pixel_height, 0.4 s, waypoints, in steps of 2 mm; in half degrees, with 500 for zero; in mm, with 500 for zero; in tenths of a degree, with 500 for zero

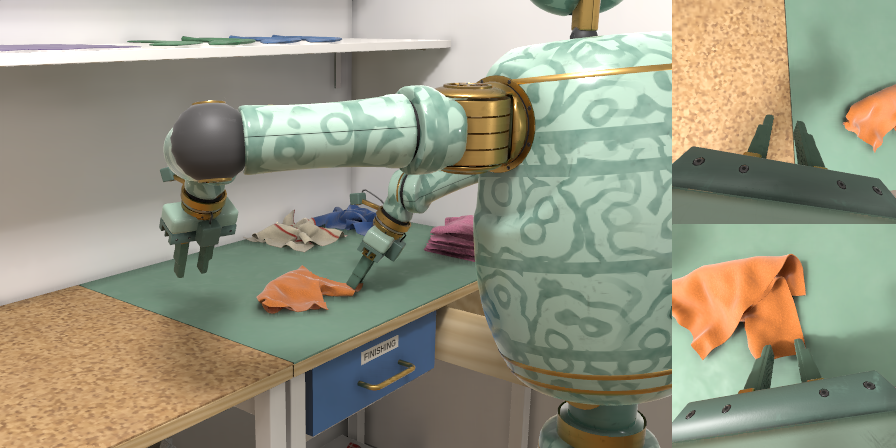R 41 485 1506, -47 87 16, 32 0 95, 30. L -236 388 1266, -23 91 35, 83 -1 56, 30. Base. Camera 1312, 0 24 97, 100 0 0

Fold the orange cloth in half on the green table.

R356282409500500500500 L190266462 B500500500
